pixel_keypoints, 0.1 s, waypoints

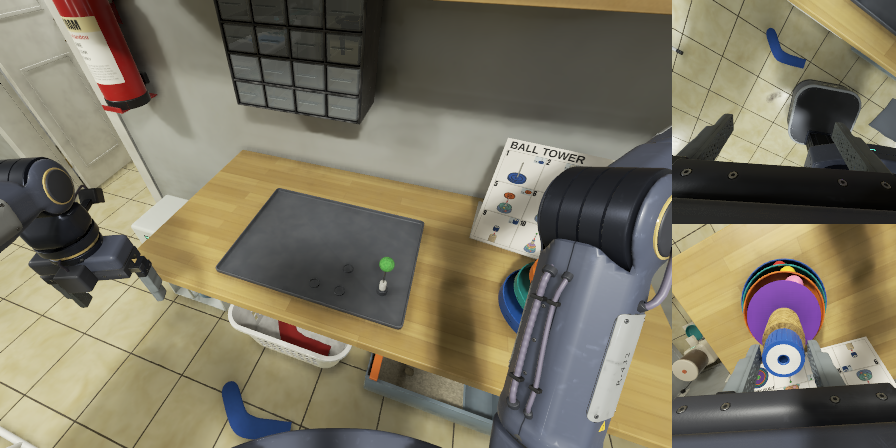R 525 12 547, 0 71 70, -78 -44 44, 51. L -355 119 503, 0 71 71, 100 -7 7, 110. Base. Head 0 45. Camera 690, 0 -71 -71

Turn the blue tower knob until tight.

R840428503804506538769511469 L243535500327601499245609501 B500500500 E504500
